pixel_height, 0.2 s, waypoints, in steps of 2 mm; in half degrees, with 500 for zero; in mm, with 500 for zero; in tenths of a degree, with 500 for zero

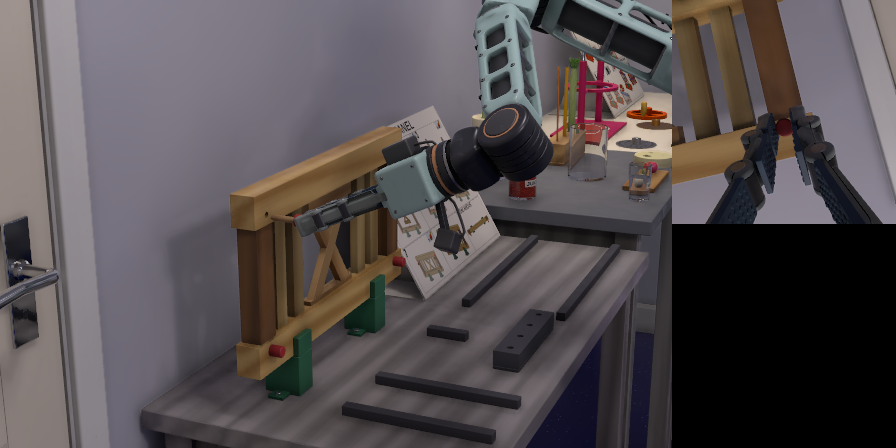R -31 380 1346, -81 42 40, -44 1 -90, 14. Base. Camera 1419, 0 28 96, 100 2 0

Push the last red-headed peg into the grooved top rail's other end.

R312218520500500501486 B500500500
